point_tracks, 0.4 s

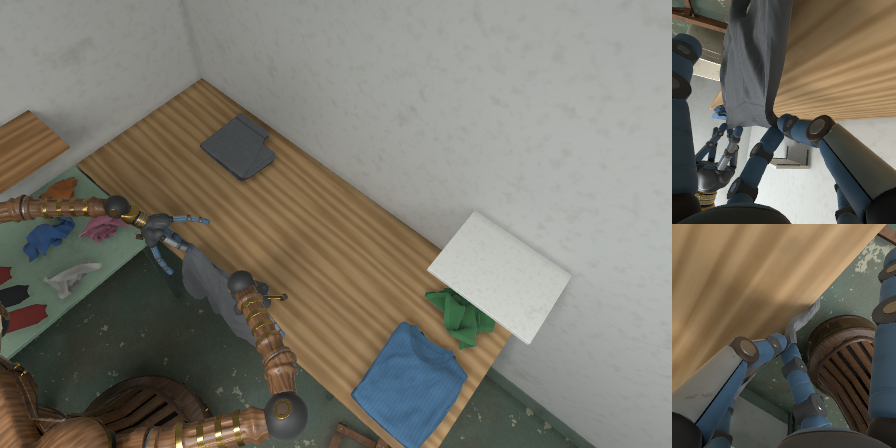R -274 295 1611, 2 42 91, -72 63 -28, 0, tips 0 -9 181, 129 0 171, 1 7 182, -115 0 177. L -554 84 1713, 70 50 51, -40 -32 86, 0, tips 0 3 178, 116 0 177, -1 -15 176, -116 0 177. Base. Camera 2520, 6 -49 -87
0: (250.6, 297.7, 1.502)
1: (259.1, 304.9, 1.614)
2: (254.7, 308.8, 1.609)
3: (0.000, -0.009, 0.181)
4: (0.129, 0.000, 0.171)
5: (0.001, 0.007, 0.182)
6: (-0.115, 0.000, 0.177)
10: (158.0, 229.5, 1.652)
11: (186.4, 244.4, 1.722)
12: (187.0, 246.4, 1.705)
13: (0.000, 0.003, 0.178)
14: (0.116, 0.000, 0.177)
15: (-0.001, -0.015, 0.176)
16: (-0.116, 0.000, 0.177)
base: (0.000, 0.000, 0.000)

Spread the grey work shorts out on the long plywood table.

0: (253.6, 295.8, 1.514)
1: (261.9, 303.2, 1.626)
2: (257.4, 307.1, 1.620)
3: (0.000, 0.026, 0.154)
4: (0.129, 0.000, 0.170)
5: (0.000, -0.045, 0.140)
10: (161.5, 227.7, 1.663)
11: (189.2, 243.0, 1.734)
12: (189.9, 244.9, 1.716)
13: (0.000, -0.026, 0.155)
15: (0.000, 0.023, 0.147)
16: (-0.115, 0.000, 0.177)
